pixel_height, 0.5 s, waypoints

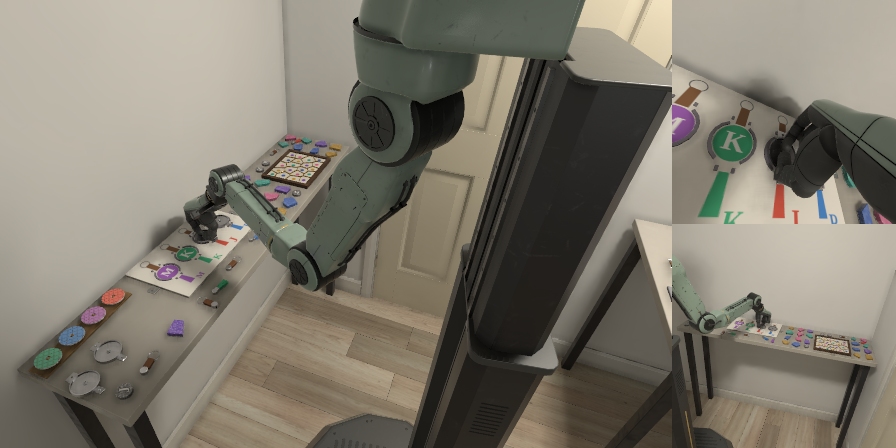R -359 775 952, 0 100 0, -77 0 64, 0, tips 22 45 129, 25 67 132, 8 54 76, -14 52 68. Base. Camera 787, 2 60 80, 100 -3 0

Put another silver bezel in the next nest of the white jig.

R203235012500500500503t500495500i499506499m500498509r500497508 B500500500
